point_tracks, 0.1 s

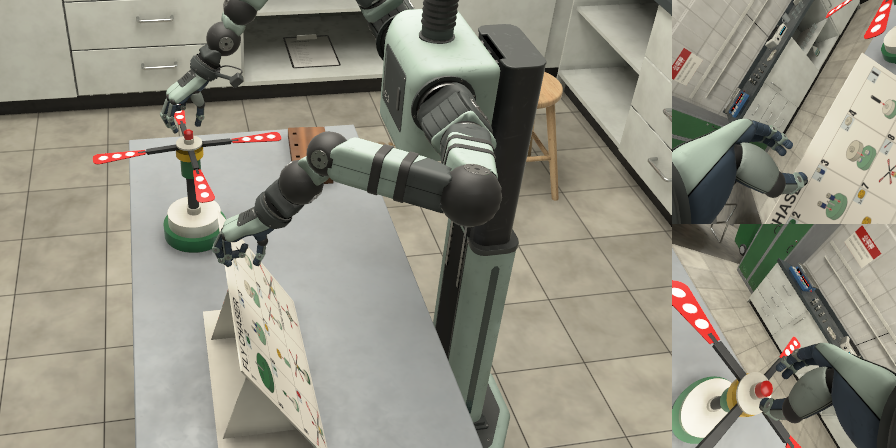R -320 -212 1876, -3 79 61, -91 23 -35, 38, tips 12 14 104, 20 65 106, 5 64 105, -8 34 56. L -159 59 1501, -5 79 61, 100 7 -1, 34, tips 12 -16 105, 20 -62 106, 5 -63 105, -8 -33 56. Base. Camera 1292, 4 -79 -61
0: (180.8, 72.9, 1.803)
1: (198.1, 120.8, 1.886)
2: (171.7, 125.9, 1.866)
3: (0.012, 0.014, 0.104)
4: (0.020, 0.065, 0.106)
5: (0.005, 0.064, 0.105)
6: (-0.008, 0.034, 0.056)
10: (240.6, 200.9, 1.428)
11: (257.7, 258.9, 1.500)
12: (226.1, 256.7, 1.501)
13: (0.012, -0.016, 0.105)
14: (0.020, -0.062, 0.106)
15: (0.005, -0.063, 0.105)
16: (-0.008, -0.033, 0.056)
base: (0.000, 0.000, 0.000)

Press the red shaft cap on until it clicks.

0: (181.4, 78.0, 1.811)
1: (198.7, 125.5, 1.894)
2: (172.3, 130.7, 1.874)
3: (0.012, 0.014, 0.105)
5: (0.005, 0.065, 0.105)
10: (240.6, 200.9, 1.428)
11: (257.7, 259.0, 1.500)
12: (226.0, 256.7, 1.501)
13: (0.012, -0.015, 0.105)
14: (0.020, -0.063, 0.106)
15: (0.005, -0.063, 0.106)
